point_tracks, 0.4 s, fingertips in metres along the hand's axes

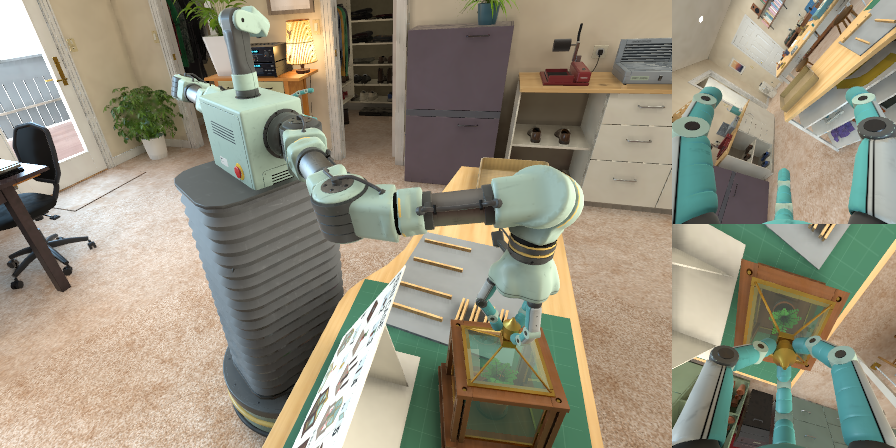R 287 168 616, 7 85 53, 90 17 -40, 23, tips 0 -19 147, 17 10 147, -17 10 146. L -109 -456 1527, 96 20 -21, -29 78 -55, 142, tips 0 82 147, 71 -41 147, -71 -41 147. Base. Camera 740, -7 -85 -52
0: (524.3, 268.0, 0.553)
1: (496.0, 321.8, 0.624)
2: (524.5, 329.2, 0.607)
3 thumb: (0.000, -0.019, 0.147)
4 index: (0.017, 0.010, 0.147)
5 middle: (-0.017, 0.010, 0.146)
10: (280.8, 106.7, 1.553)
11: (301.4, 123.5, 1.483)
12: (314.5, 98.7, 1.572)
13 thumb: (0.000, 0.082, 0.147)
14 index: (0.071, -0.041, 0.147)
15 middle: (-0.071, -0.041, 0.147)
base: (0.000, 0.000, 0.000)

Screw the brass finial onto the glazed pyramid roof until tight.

0: (524.0, 268.0, 0.553)
1: (496.1, 329.6, 0.611)
2: (523.6, 321.5, 0.621)
3 thumb: (0.000, -0.024, 0.146)
4 index: (0.022, 0.013, 0.147)
5 middle: (-0.021, 0.012, 0.147)
10: (280.8, 106.7, 1.553)
11: (301.4, 123.5, 1.483)
12: (314.4, 98.7, 1.572)
